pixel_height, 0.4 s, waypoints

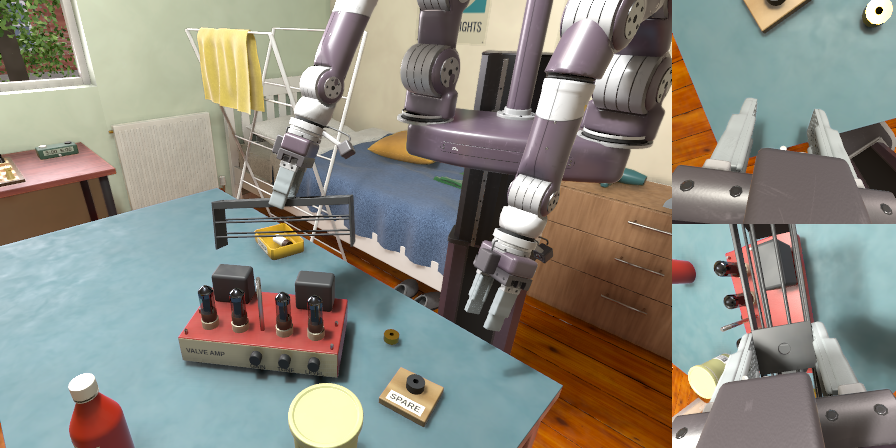R -100 311 719, -34 90 -27, 15 33 93, 51. L 265 466 572, -28 93 -24, -23 17 96, 50. Base. Camera 573, 0 45 89, 100 -1 0

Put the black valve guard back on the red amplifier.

R252215294539498508479 L483314107 B500500500
